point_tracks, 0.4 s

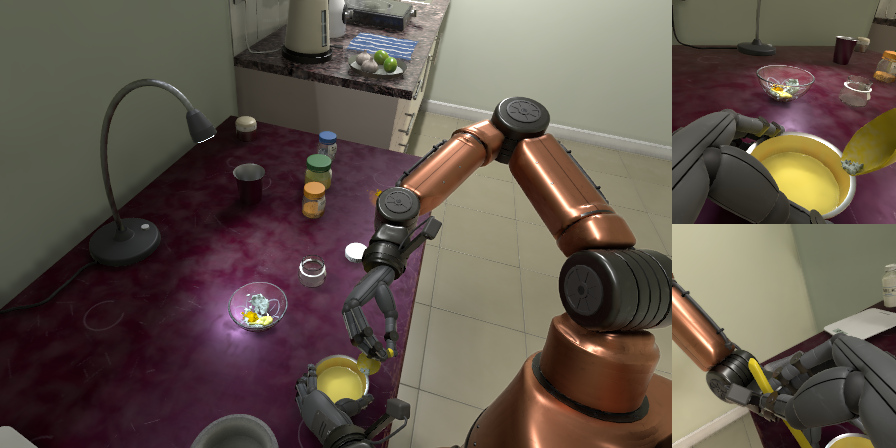R 64 161 515, 32 86 -38, -91 17 -38, 0, tips 14 33 104, 18 47 106, 5 44 105, -10 42 102. L 3 254 631, 29 -3 96, 91 32 -26, 81, tips 13 11 103, 19 -90 104, 4 -84 106, -10 -81 102. Camera 634, 8 -76 -65
0: (352.8, 264.1, 0.561)
1: (391.4, 346.6, 0.519)
2: (378.0, 351.2, 0.511)
3: (0.014, 0.033, 0.104)
4: (0.018, 0.047, 0.106)
5: (0.005, 0.044, 0.105)
6: (-0.010, 0.042, 0.102)
10: (310.8, 423.3, 0.516)
11: (367.1, 398.6, 0.618)
12: (308.5, 371.4, 0.644)
13: (0.013, 0.011, 0.103)
14: (0.019, -0.090, 0.104)
15: (0.004, -0.084, 0.106)
16: (-0.010, -0.081, 0.102)

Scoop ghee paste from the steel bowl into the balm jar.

0: (352.5, 268.7, 0.575)
1: (388.3, 350.1, 0.530)
2: (375.4, 353.9, 0.521)
3: (0.013, 0.061, 0.089)
4: (0.016, 0.027, 0.096)
5: (0.004, 0.036, 0.101)
6: (-0.010, 0.039, 0.101)
10: (310.4, 423.7, 0.518)
11: (363.7, 397.7, 0.620)
12: (311.3, 373.5, 0.645)
13: (0.012, 0.000, 0.105)
14: (0.015, -0.076, 0.107)
15: (0.005, -0.080, 0.106)
16: (-0.010, -0.082, 0.103)
